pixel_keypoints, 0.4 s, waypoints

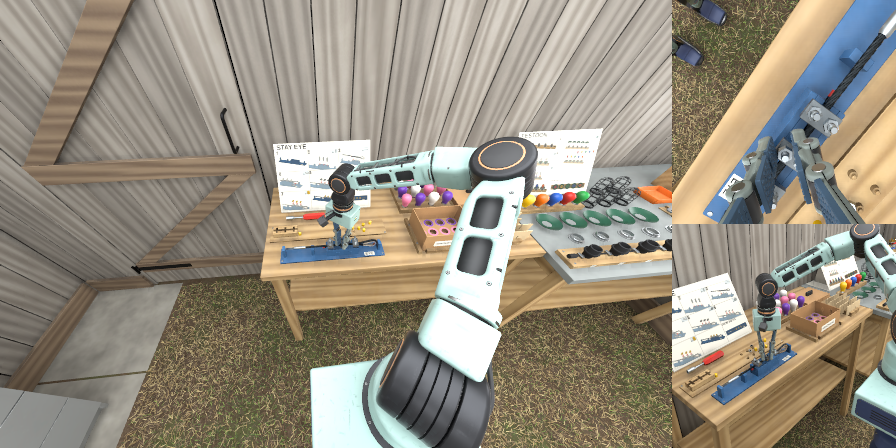R 21 67 823, 0 68 73, -83 -41 38, 18. Base. Camera 725, 0 -69 -73

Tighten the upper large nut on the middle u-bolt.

R507492499512524512501528486
